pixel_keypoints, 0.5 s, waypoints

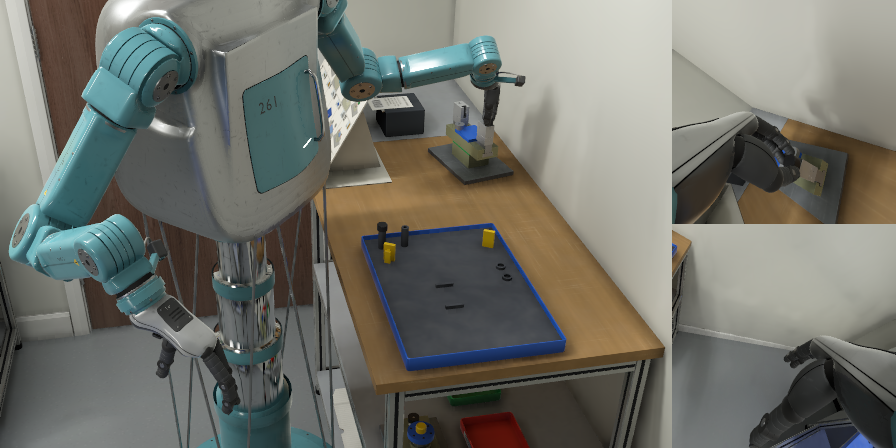R -189 217 1176, 1 85 52, 86 26 -44, 96, tips 15 -12 123, 21 106 124, 4 106 125. L 368 -256 2106, 0 85 52, -25 51 -82, 14, tips 16 -33 124, 24 -62 125, 6 -61 124. Base. Camera 1888, -1 -85 -52

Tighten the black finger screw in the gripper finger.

R352632500327717500395760500 L654271501646341506654341494t501479492i498512496m499509496
